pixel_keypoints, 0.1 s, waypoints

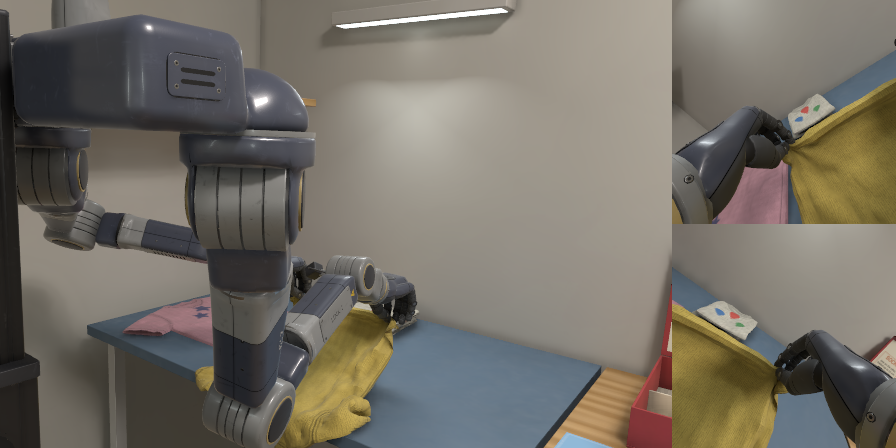R 105 187 1141, 18 81 56, 50 -56 66, 0, tips 18 46 121, 24 58 126, 4 54 125, -13 49 121, -28 51 109. L -76 162 1257, 28 82 49, -50 56 -66, 0, tips 14 -51 120, 26 -54 125, 2 -57 127, -13 -49 122, -28 -50 109. Base. Camera 484, 4 -99 -16

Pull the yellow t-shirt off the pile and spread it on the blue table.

R540570495546645495550634495t502525486i496478491m500492495r500500500l500500500 L444544496459613496464605496t505477487i494518492m502513494r500498500l500500500 B508499500
